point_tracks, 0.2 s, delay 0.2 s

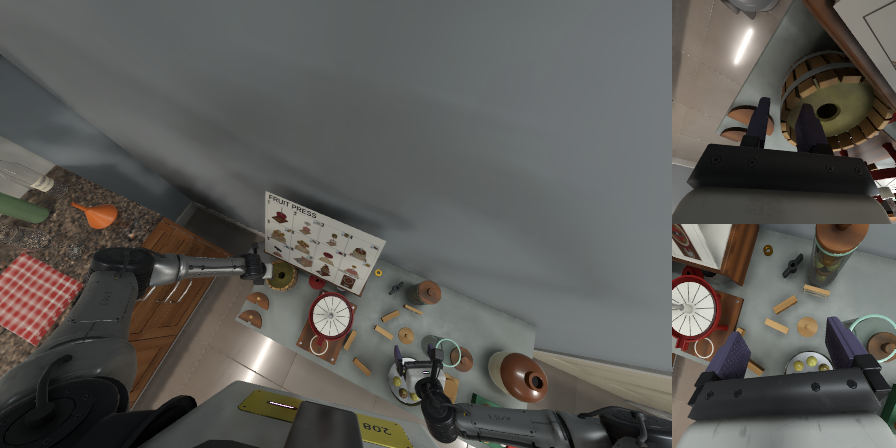R 239 394 687, -2 -32 95, 100 -3 1, 94. L -290 209 922, 0 37 93, 100 -5 2, 34. Base. Head 11 69. Camera 1023, 0 -36 -93
0: (429.3, 391.8, 0.573)
1: (394.4, 352.1, 0.687)
2: (431.3, 350.7, 0.688)
10: (254.8, 268.7, 0.810)
11: (271.1, 273.5, 0.922)
12: (257.8, 274.2, 0.921)
base: (0.000, 0.000, 0.000)
head: (0.195, 1.199)

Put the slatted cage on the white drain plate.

0: (429.3, 391.9, 0.573)
1: (394.3, 352.2, 0.686)
2: (431.3, 350.8, 0.688)
10: (255.8, 269.2, 0.821)
11: (271.8, 273.9, 0.933)
12: (258.7, 274.6, 0.932)
